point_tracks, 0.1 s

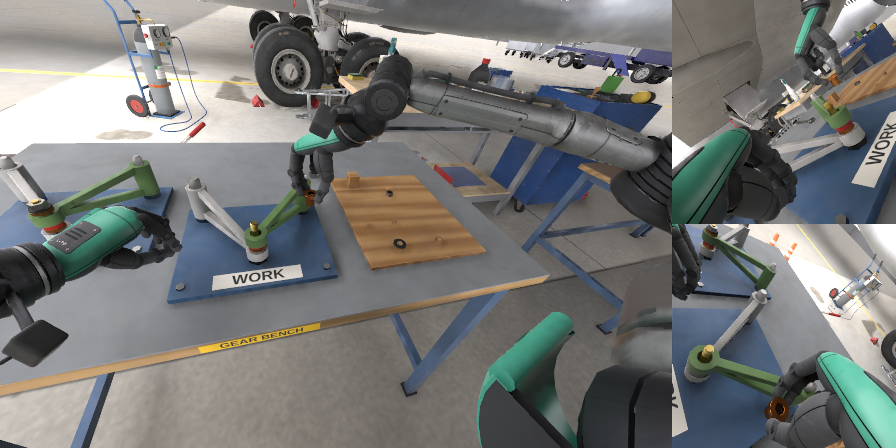R -46 -60 466, -11 76 64, -78 -46 42, 22, tips 16 28 125, 24 65 125, 7 64 126, -10 42 58, -22 41 53. L -266 38 402, 14 28 95, -38 90 -21, 0, tips 15 -41 123, 21 -51 125, 4 -50 125, -12 -51 122, -27 -53 110. Base. Head -31 30. Camera 371, 11 -76 -64
0: (313.4, 125.3, 0.389)
1: (318.6, 195.4, 0.457)
2: (301.9, 186.1, 0.475)
3: (0.016, 0.028, 0.125)
4: (0.024, 0.065, 0.125)
5: (0.007, 0.064, 0.126)
6: (-0.010, 0.042, 0.058)
7: (-0.022, 0.041, 0.053)
10: (88.0, 227.6, 0.288)
11: (165.1, 252.8, 0.400)
12: (171.6, 241.3, 0.404)
13: (0.015, -0.041, 0.123)
14: (0.021, -0.051, 0.125)
15: (0.004, -0.050, 0.125)
16: (-0.012, -0.051, 0.122)
17: (-0.027, -0.053, 0.110)
base: (0.000, 0.000, 0.000)
head: (-0.543, 0.517)

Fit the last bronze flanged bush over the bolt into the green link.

0: (284.6, 122.6, 0.355)
1: (291.1, 197.2, 0.426)
2: (280.0, 190.6, 0.437)
3: (0.016, 0.037, 0.123)
4: (0.023, 0.062, 0.125)
5: (0.006, 0.060, 0.124)
6: (-0.010, 0.042, 0.059)
7: (-0.021, 0.041, 0.053)
10: (88.1, 227.7, 0.288)
11: (165.2, 252.9, 0.400)
12: (171.7, 241.4, 0.404)
13: (0.015, -0.044, 0.123)
14: (0.021, -0.049, 0.125)
15: (0.004, -0.050, 0.124)
